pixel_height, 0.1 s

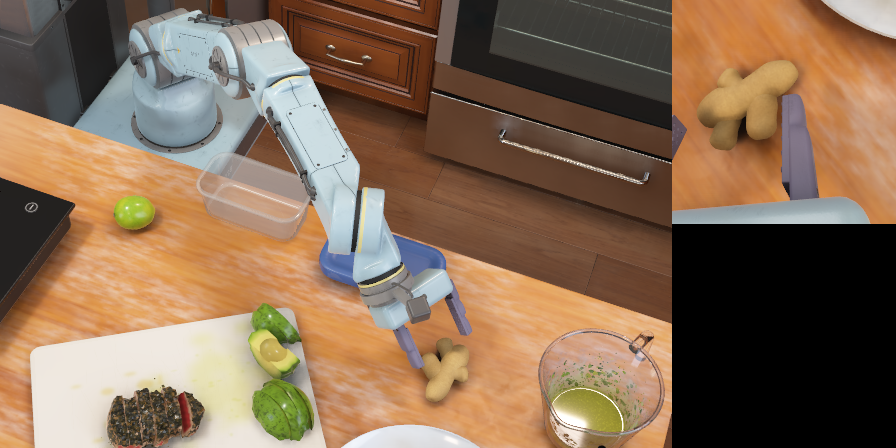R 140 1189 784, 43 72 -54, -78 -1 -63, 72. Camera 1244, 2 77 64, 100 -3 0

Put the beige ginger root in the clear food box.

R419360036500501500500
